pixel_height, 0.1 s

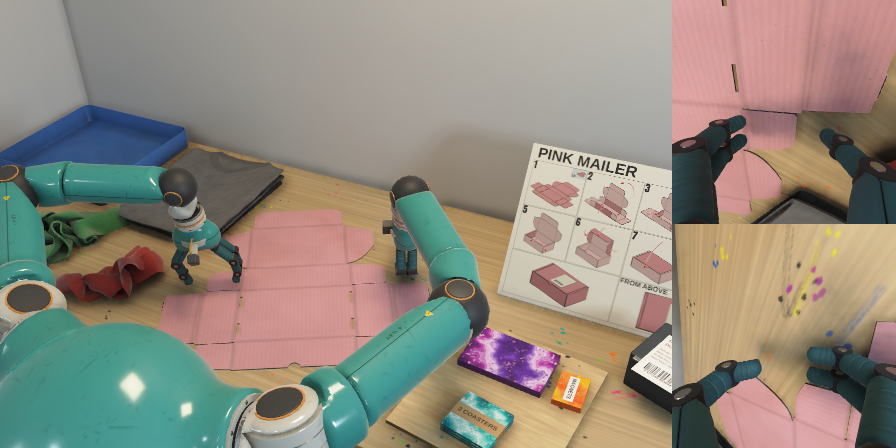R 101 930 1222, -2 90 44, 2 44 -90, 43, tips 0 -31 129, 12 30 131, -12 30 131. L -290 921 1159, 10 98 14, -99 11 -1, 81, tips 0 49 147, 12 -50 148, -12 -50 148. Base. Camera 954, -2 57 82, 100 4 0

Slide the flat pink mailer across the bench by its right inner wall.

R402256015500500500501t500500500i500500501m500500501 L211277024500500500509t500510499i500492499m500492499
